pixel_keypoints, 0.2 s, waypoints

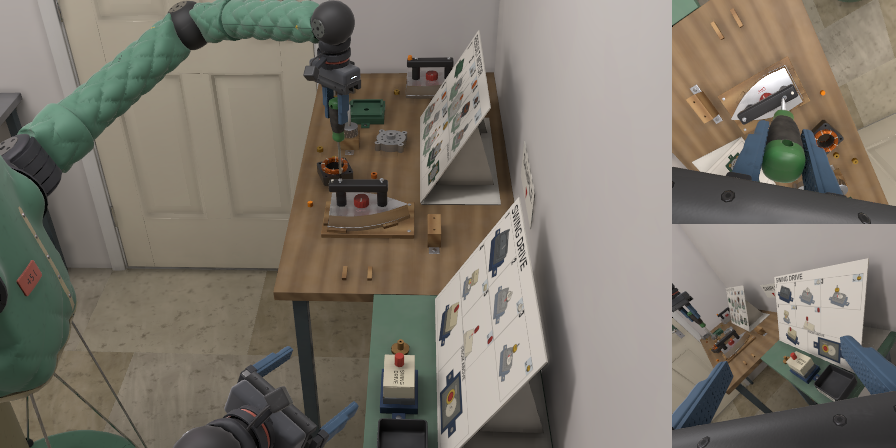R -27 217 1107, 60 -31 74, 74 56 -36, 110. L 1 -236 1757, 3 81 58, -69 -40 60, 31. Base. Camera 1151, -5 -80 -60

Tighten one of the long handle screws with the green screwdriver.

R421801500445692500515781500 L497259500491334494509338505 B500500500
